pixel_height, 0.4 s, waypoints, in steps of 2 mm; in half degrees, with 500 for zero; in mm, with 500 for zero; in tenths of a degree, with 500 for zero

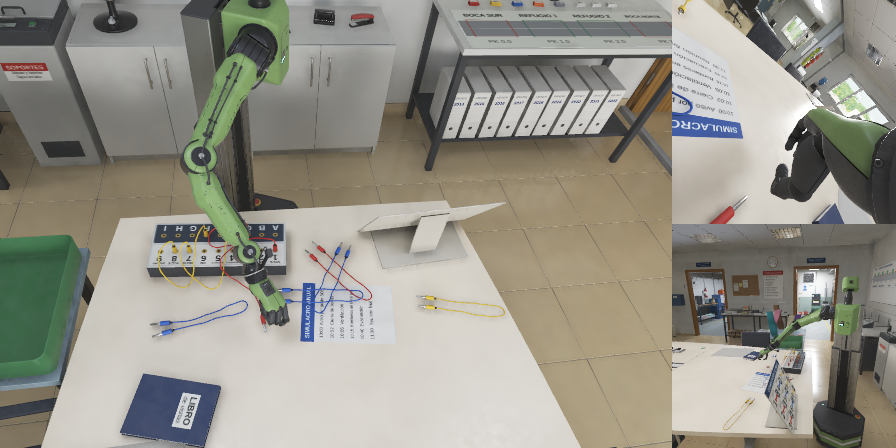R -78 1266 657, -2 94 -35, 72 -23 -66, 13, tips 17 27 106, 18 67 107, 7 44 74, -10 40 66. Base. Camera 1358, 6 77 63, 100 -8 0

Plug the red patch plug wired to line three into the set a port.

R271320044507563474501t500500500i500500500m500500500r500500500 B500500500
